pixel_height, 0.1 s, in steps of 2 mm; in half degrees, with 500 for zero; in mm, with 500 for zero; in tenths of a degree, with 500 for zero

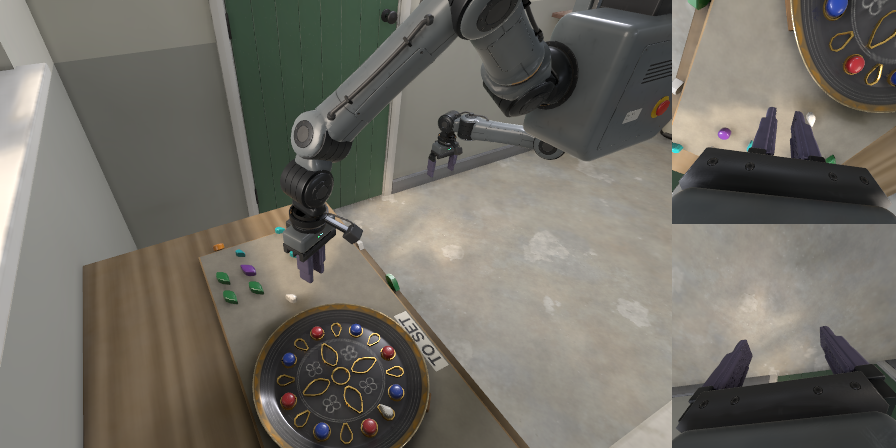R 420 833 1354, 0 100 0, -88 0 -47, 94. L -51 564 539, -1 100 0, -61 0 -79, 23. Base. Camera 1410, 0 64 77, 100 1 0

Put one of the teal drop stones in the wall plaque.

R440169289 L301253423500499500500 B500500500
